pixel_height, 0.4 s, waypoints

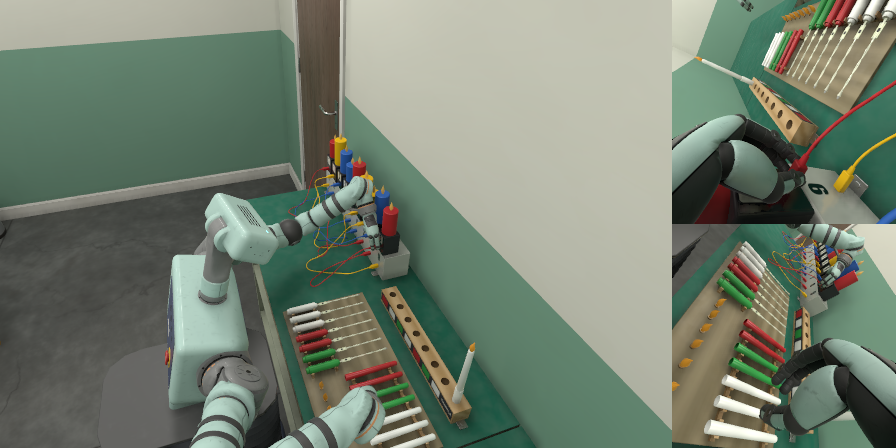R 76 899 492, 19 98 -2, 12 0 99, 21, tips 13 22 104, 20 56 105, 6 56 105. L 134 940 1126, 23 97 5, -23 1 97, 5, tips 16 -31 104, 22 -48 105, 6 -48 105. Base. Camera 1076, 0 60 80, 100 0 0

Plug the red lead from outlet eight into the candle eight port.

R370415177500500500500t500500500i500501500m500500500 L376244134501502497495t504460473i493523488m497520488 B500500500
